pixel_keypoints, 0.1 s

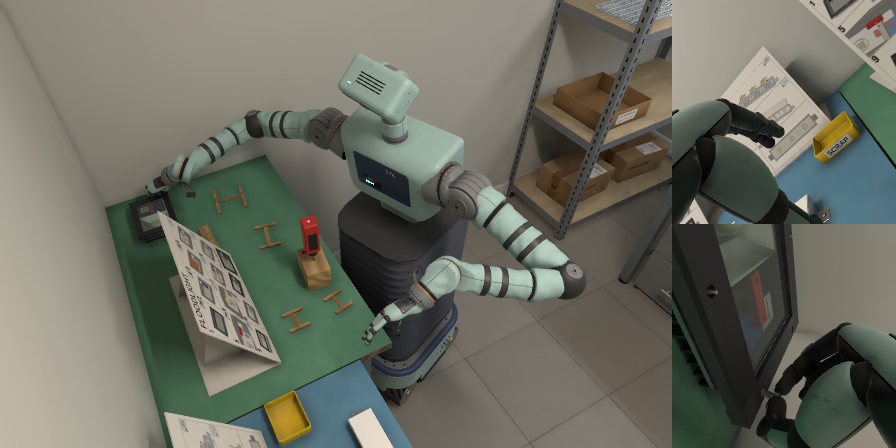R -604 -110 1704, -26 14 96, -92 27 -29, 0, tips 15 29 90, 16 46 92, 6 37 57. L 107 256 1169, -34 81 48, 76 -6 65, 81, tips 13 10 103, 18 -89 104, 3 -89 105. Base. Camera 1165, -4 -70 -71

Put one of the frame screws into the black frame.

R321446499327449500318452498t500502499i500498499m500501500 L565605500t500500500 B500500500
